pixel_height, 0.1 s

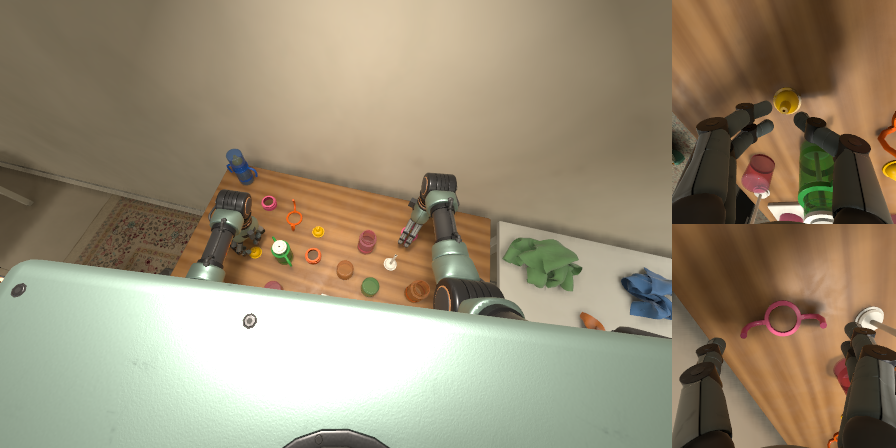R 263 796 367, 0 100 0, -53 0 -85, 126, tips 0 -76 145, 12 74 147, -12 74 147. L -282 809 298, -10 99 -11, 67 15 73, 22, tips 0 20 144, 12 -21 146, -12 -19 146. Base. Camera 874, 0 91 42, 100 0 0

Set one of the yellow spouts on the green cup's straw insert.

R412224078t500500500i500500500m500500500 L250244066500500500505t500503501i500499501m500496501 B500500500
